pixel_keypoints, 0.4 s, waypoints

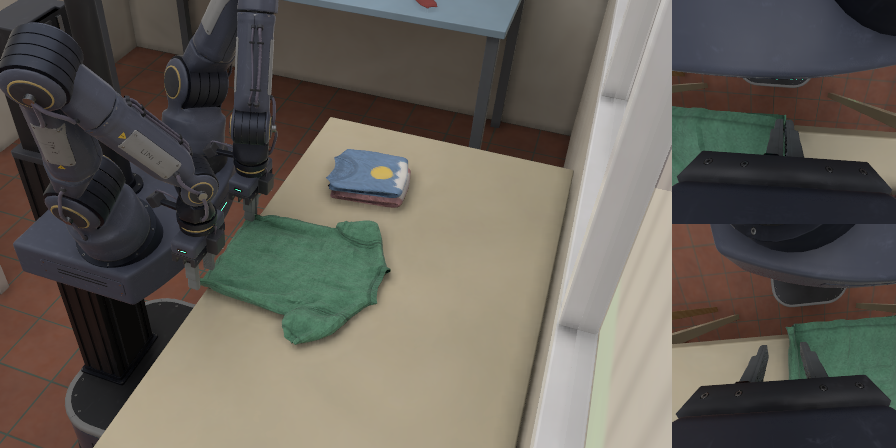R -251 92 1327, -7 74 67, 36 -61 71, 45. L -182 -23 1518, -8 74 67, 36 -60 71, 3. Base. Camera 996, 2 -76 -65

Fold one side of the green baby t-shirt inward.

R375485479368575480385541481 L415417499416479498413486501 B500500500
